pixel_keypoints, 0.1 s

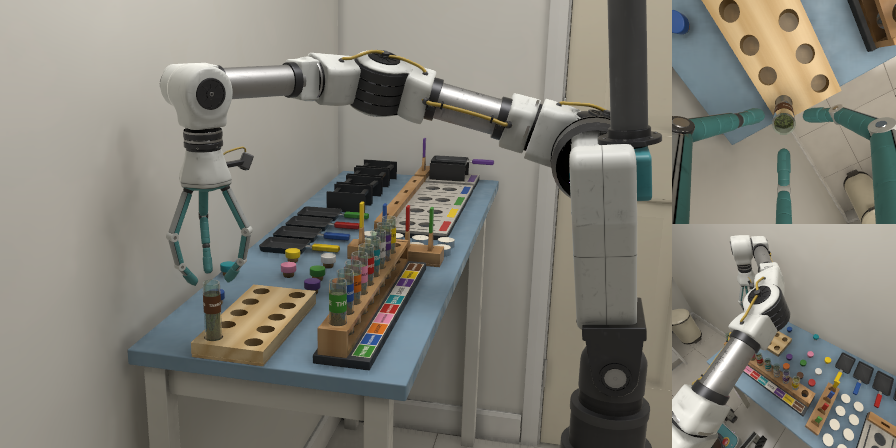R -200 79 1403, 1 96 29, 24 28 -93, 49, tips 0 -31 200, 27 15 199, -27 15 199. Base. Camera 1467, 0 -96 -29

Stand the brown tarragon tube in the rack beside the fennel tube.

R371470501372568500377588503t500502500i499500501m500500500
